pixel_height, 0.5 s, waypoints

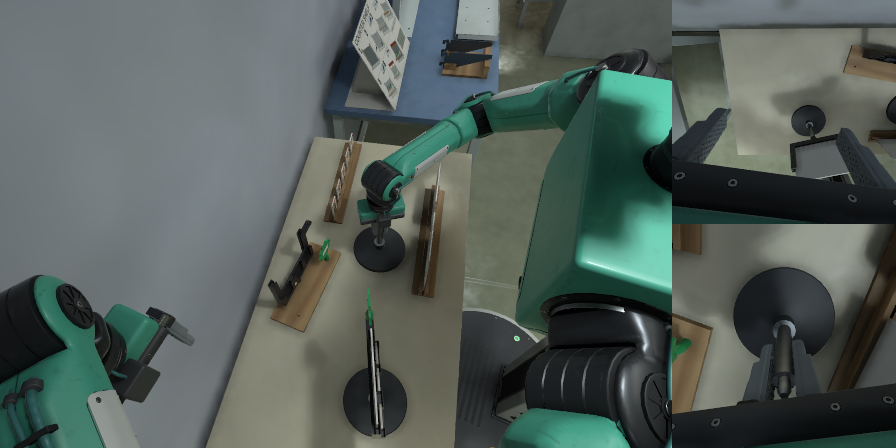R 48 884 536, 0 100 0, 99 0 17, 17. L -259 480 84, 0 100 0, 40 0 92, 110. Base. Camera 996, -7 84 53, 100 8 0

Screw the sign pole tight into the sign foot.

R379229112500547500483 L154383516 B500500500
